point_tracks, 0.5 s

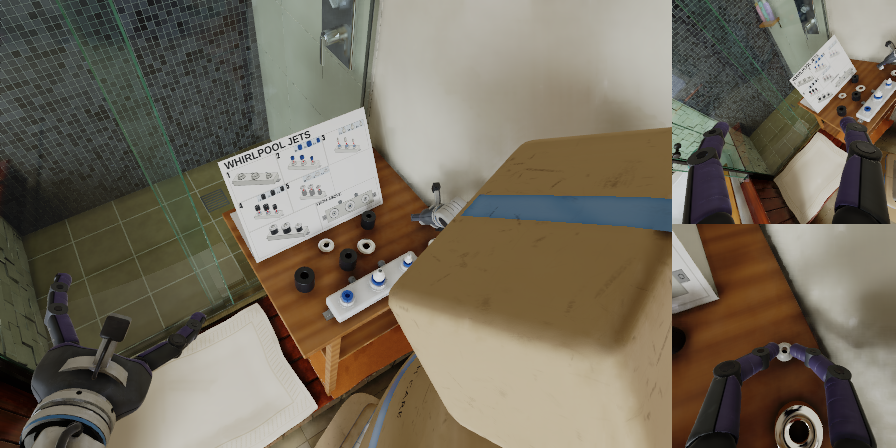R 259 -22 1237, -9 -1 100, 99 -8 9, 11, tips 0 -13 146, 0 14 147. L -230 90 480, -13 -44 89, 89 35 30, 126, tips 0 75 146, 0 -74 147. Base. Camera 1036, 3 -57 -82
0: (437.9, 214.8, 1.118)
1: (419.1, 215.8, 1.236)
2: (429.3, 215.0, 1.239)
3: (0.000, -0.013, 0.146)
4: (0.000, 0.014, 0.147)
10: (90.3, 385.7, 0.373)
11: (194.9, 321.0, 0.502)
12: (60.8, 282.9, 0.458)
13: (0.000, 0.075, 0.146)
14: (0.000, -0.074, 0.147)
base: (0.000, 0.000, 0.000)

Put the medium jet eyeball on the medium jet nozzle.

0: (438.5, 211.1, 1.090)
1: (420.3, 212.5, 1.208)
2: (427.2, 211.7, 1.210)
3: (0.000, -0.002, 0.142)
4: (0.000, -0.003, 0.140)
10: (90.5, 385.6, 0.373)
11: (194.9, 320.9, 0.502)
12: (60.9, 282.7, 0.458)
